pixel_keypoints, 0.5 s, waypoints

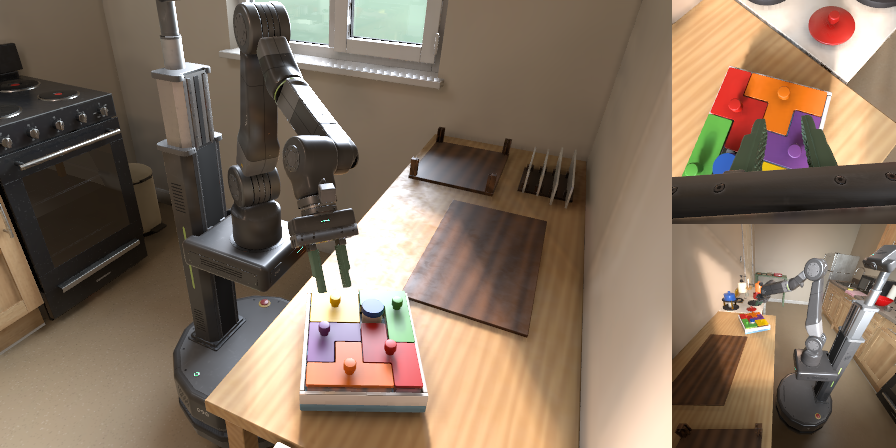R -4 102 785, 20 98 -8, -93 17 -32, 34. Base. Camera 1487, 3 -85 -52

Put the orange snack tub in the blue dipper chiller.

done
